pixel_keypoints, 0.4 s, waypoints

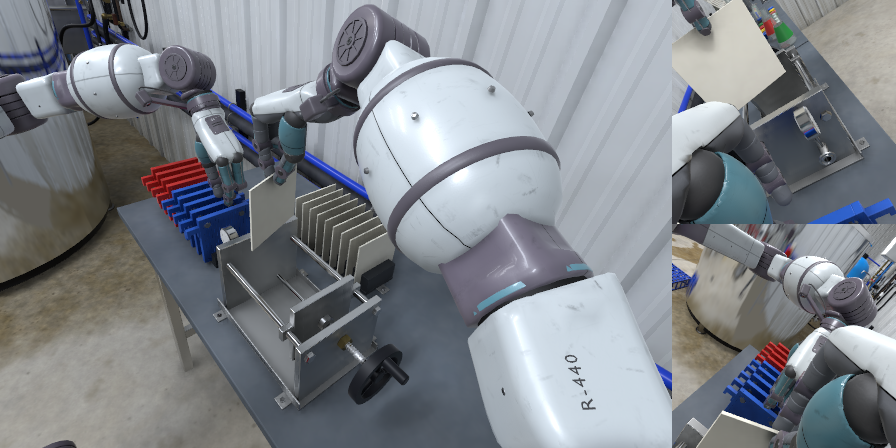R -95 -84 585, -20 71 68, -74 -57 37, 0, tips 21 50 153, 25 68 155, 9 56 78. L -239 -65 781, -7 81 58, -73 -44 53, 7, tips 22 -39 153, 24 -78 155, 8 -54 93. Base. Camera 605, 9 -80 -59

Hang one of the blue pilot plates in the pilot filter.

R447321489442431489434422489t501511497i502490497m500500500 L381374501383448503392458499t500500500i500500500m500500501 B500500500
